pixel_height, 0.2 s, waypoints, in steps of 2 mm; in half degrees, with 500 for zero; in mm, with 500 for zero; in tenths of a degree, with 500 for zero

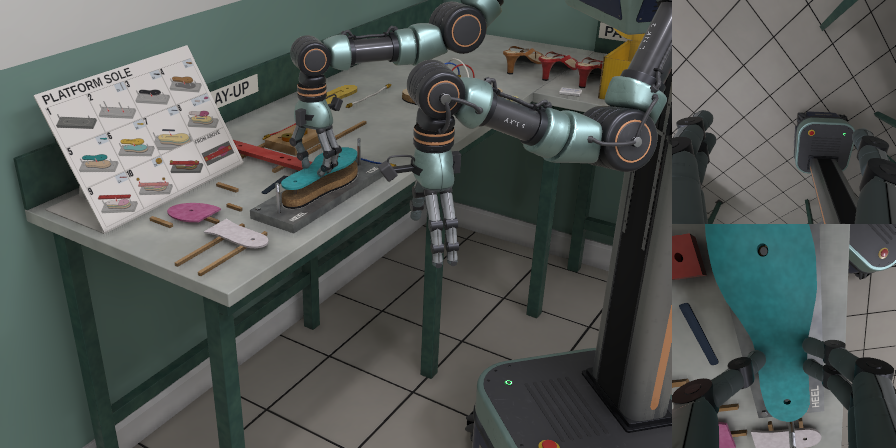R -56 700 1585, 1 100 -2, 77 -2 -64, 34, tips 0 -26 145, 12 25 146, -12 26 147. L 136 613 1117, 0 100 0, -21 0 98, 126, tips 0 75 145, 12 -74 147, -12 -74 147. Base. Camera 1584, -1 47 88, 100 2 0

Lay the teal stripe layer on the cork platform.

R314165441500500500486t500516495i500488497m500488497 L429232486 B500500500
